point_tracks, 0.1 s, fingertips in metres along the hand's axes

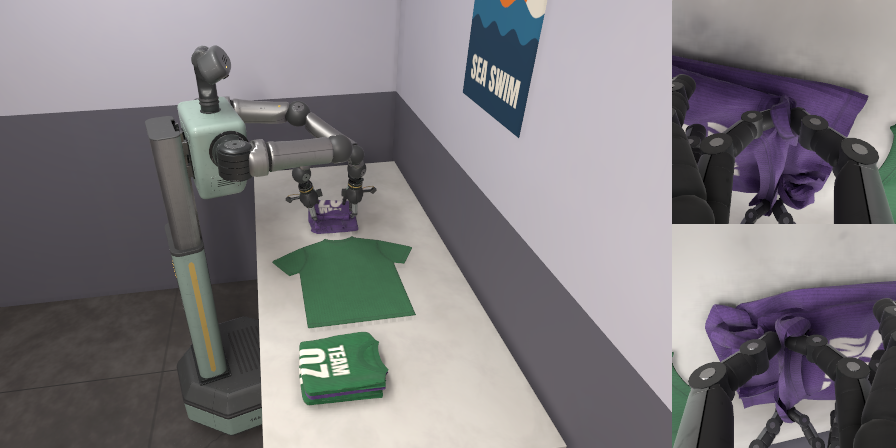R -92 -36 2077, 19 71 68, -15 -67 73, 0, tips 0 -11 143, 23 78 145, 0 7 145, -23 86 142. L 69 -47 2091, -6 75 66, 15 66 -74, 1, tips 0 12 144, 23 -77 145, 0 -7 145, -23 -78 145. Base. Camera 1939, -1 -84 -54
0: (307.2, 193.9, 1.995)
1: (314.0, 216.3, 2.069)
2: (313.4, 213.2, 2.084)
3 thumb: (0.000, -0.011, 0.143)
4 index: (0.023, 0.078, 0.145)
5 middle: (0.000, 0.007, 0.145)
6 ring: (-0.023, 0.086, 0.142)
10: (353.4, 190.2, 2.011)
11: (351.4, 213.8, 2.083)
12: (350.6, 210.7, 2.098)
13 thumb: (0.000, 0.012, 0.144)
14 index: (0.023, -0.077, 0.145)
15 middle: (0.000, -0.007, 0.145)
16 ring: (-0.023, -0.078, 0.145)
base: (0.000, 0.000, 0.000)

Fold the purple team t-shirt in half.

0: (307.3, 194.8, 1.993)
1: (314.1, 217.4, 2.066)
2: (313.6, 214.4, 2.081)
3 thumb: (0.000, -0.005, 0.141)
4 index: (0.023, 0.077, 0.145)
5 middle: (0.000, -0.001, 0.141)
6 ring: (-0.023, 0.088, 0.140)
10: (353.1, 191.1, 2.014)
11: (351.3, 214.9, 2.084)
12: (350.5, 212.0, 2.099)
13 thumb: (0.000, 0.005, 0.142)
15 middle: (0.000, 0.003, 0.141)
